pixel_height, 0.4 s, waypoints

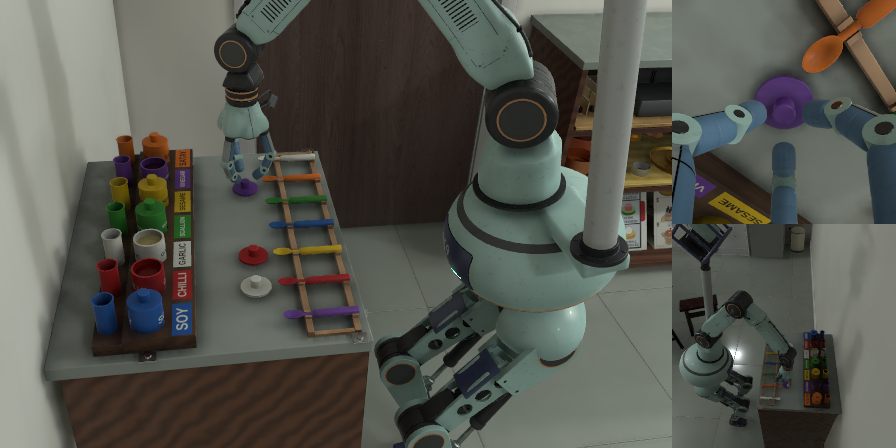R -148 729 1214, 0 100 0, 48 0 -88, 29, tips 0 -22 146, 20 12 147, -20 11 147. Base. Camera 776, 2 57 82, 100 -4 0

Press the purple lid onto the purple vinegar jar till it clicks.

R244175036t500500500i500500500m500500500 B500500500
